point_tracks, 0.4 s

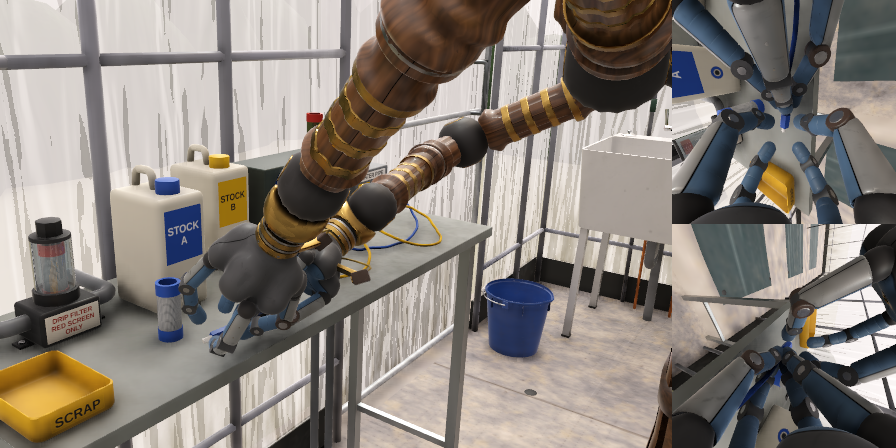R -133 135 955, -69 58 -44, -69 -72 13, 0, tips 0 -12 182, 8 -2 183, -2 4 181, -16 -5 182. L -158 136 902, -47 64 61, 88 38 29, 44, tips 0 32 179, 32 0 179, 0 -32 179, -32 0 179. Base. Camera 462, 2 -96 -29
0: (302.9, 265.2, 1.008)
1: (249.9, 319.5, 0.953)
2: (240.9, 309.5, 0.956)
3: (0.000, -0.012, 0.182)
4: (0.008, -0.002, 0.183)
5: (-0.002, 0.004, 0.181)
6: (-0.016, -0.005, 0.182)
10: (256.1, 269.5, 0.829)
11: (243.3, 328.2, 0.911)
12: (200.4, 312.8, 0.893)
13: (0.000, 0.032, 0.179)
14: (0.032, 0.000, 0.179)
15: (0.000, -0.032, 0.179)
16: (-0.032, 0.000, 0.179)
base: (0.000, 0.000, 0.000)

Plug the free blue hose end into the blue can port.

0: (304.0, 264.4, 1.010)
1: (251.3, 318.5, 0.956)
2: (242.3, 308.6, 0.959)
3: (0.000, 0.031, 0.149)
4: (-0.050, 0.000, 0.132)
5: (0.000, -0.050, 0.133)
6: (0.039, 0.000, 0.133)
10: (236.0, 250.9, 0.802)
11: (232.1, 320.8, 0.876)
12: (185.6, 307.4, 0.861)
